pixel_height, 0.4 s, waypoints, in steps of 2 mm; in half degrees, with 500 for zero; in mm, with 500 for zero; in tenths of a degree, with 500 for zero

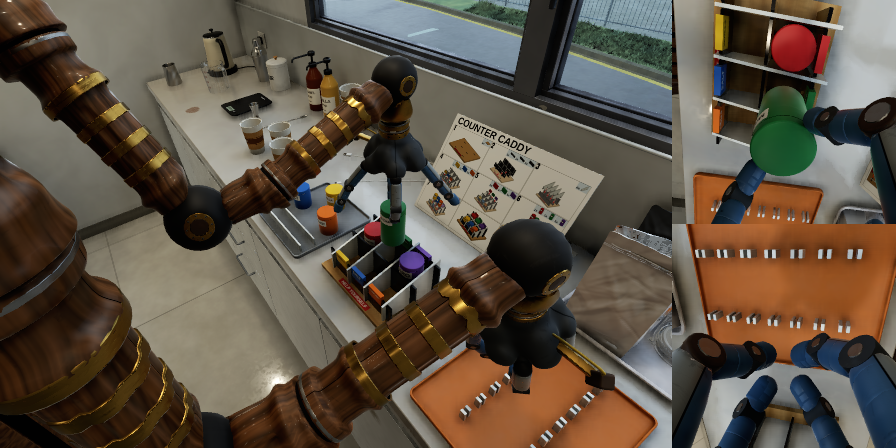R 233 586 333, 20 97 15, -96 16 23, 25, tips 0 -23 179, 22 0 178, 0 22 178, -23 0 178. L 80 547 687, 0 100 -1, 4 1 100, 53, tips 0 36 179, 124 0 173, 1 -37 179, -133 0 168. Base. Camera 1641, -6 65 76, 100 9 0

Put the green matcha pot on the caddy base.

R514354528500500500499t500500500i500500500m500501500r500500500 L392219525501498501485t500494498i500500500m500508497r499500500 B500500500
